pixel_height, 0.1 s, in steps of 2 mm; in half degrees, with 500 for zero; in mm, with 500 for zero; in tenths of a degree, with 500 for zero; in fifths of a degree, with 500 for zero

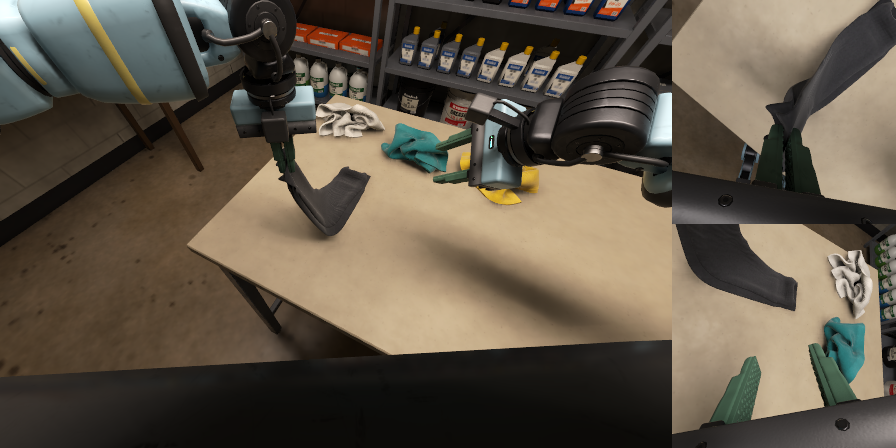R 188 309 354, -40 74 54, 9 -55 83, 48. L -85 307 348, 0 100 0, 99 0 11, 5. Base. Head -3 54. Camera 1330, 0 81 58, 100 0 0

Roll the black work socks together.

R439158513509491498500 L294149524500507501502 E500499
